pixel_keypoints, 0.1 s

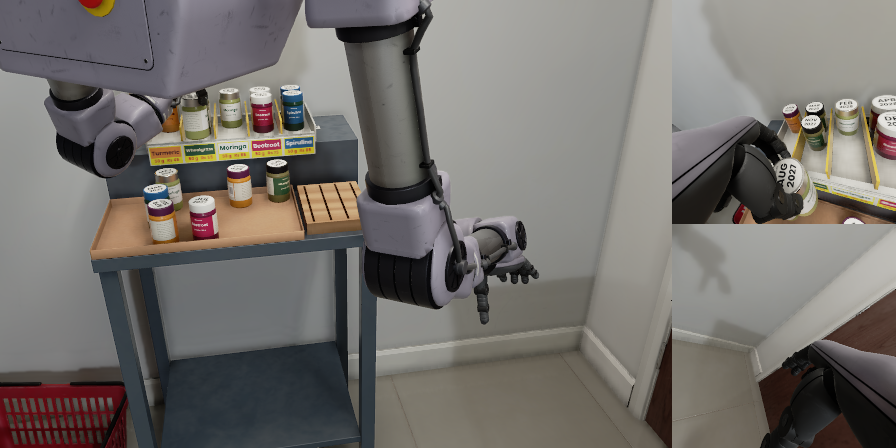R 294 133 1104, 29 83 48, 55 -55 63, 96, tips 15 -12 123, 26 105 124, 5 106 125, -16 106 122, -40 102 103. L -302 -268 1268, 16 79 59, 75 29 -59, 43, tips 15 -17 125, 23 -75 126, 5 -75 125, -12 -43 56, -28 -40 51. Base. Camera 1365, -2 -89 -45

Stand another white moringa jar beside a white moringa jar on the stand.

L338214505363300504352293501t501487498i500506499m500507498r500501500l500500500 B500500500
